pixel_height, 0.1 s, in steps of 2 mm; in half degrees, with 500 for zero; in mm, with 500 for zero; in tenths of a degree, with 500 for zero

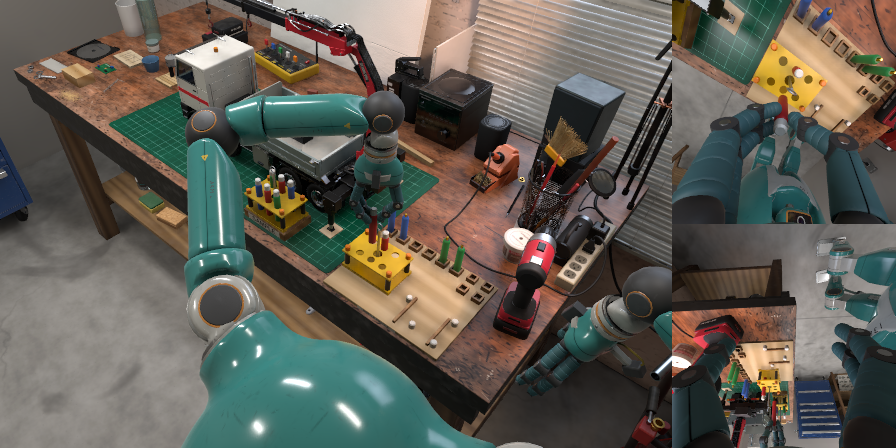R 341 746 478, -25 94 22, -67 0 -74, 110, tips 0 -64 146, 12 63 147, -12 63 147. L 79 723 791, -1 100 0, 98 1 -20, 6, tips 0 12 146, 12 -11 147, -12 -12 147. Base. Camera 1735, 0 69 73, 100 0 0

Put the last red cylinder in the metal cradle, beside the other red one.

R547356495500500500501t500500500i500500500m500500500 L373225490499498500494t500496499i500502499m500505498
